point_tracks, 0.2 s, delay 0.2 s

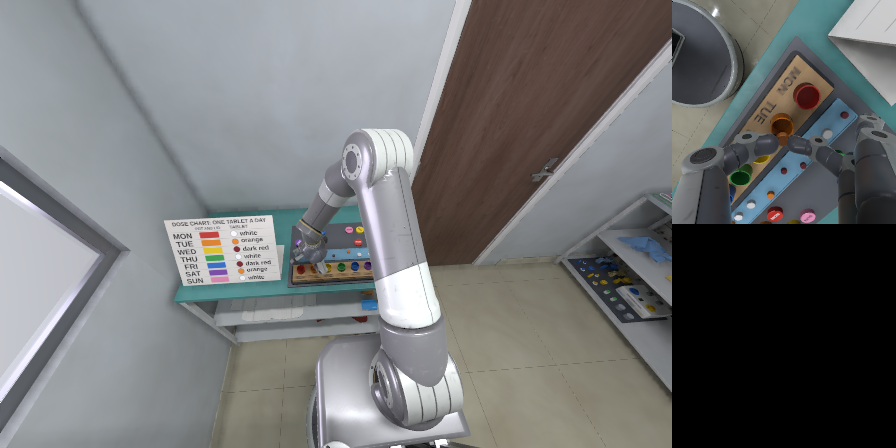R -94 172 962, -5 60 80, -63 -64 44, 9, tips 0 -19 158, 30 105 172, 0 14 160, -30 100 173. Base. Camera 921, 0 -65 -76
0: (312.3, 248.9, 0.867)
1: (315.1, 265.5, 0.956)
2: (311.2, 260.7, 0.969)
3: (0.000, -0.019, 0.158)
4: (0.030, 0.105, 0.172)
5: (0.000, 0.014, 0.160)
6: (-0.030, 0.100, 0.173)
base: (0.000, 0.000, 0.000)

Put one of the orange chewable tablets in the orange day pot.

0: (310.7, 251.1, 0.890)
1: (314.2, 268.0, 0.975)
2: (311.5, 264.8, 0.986)
3: (0.000, -0.017, 0.157)
4: (0.030, 0.108, 0.170)
5: (0.000, 0.010, 0.159)
6: (-0.030, 0.099, 0.173)
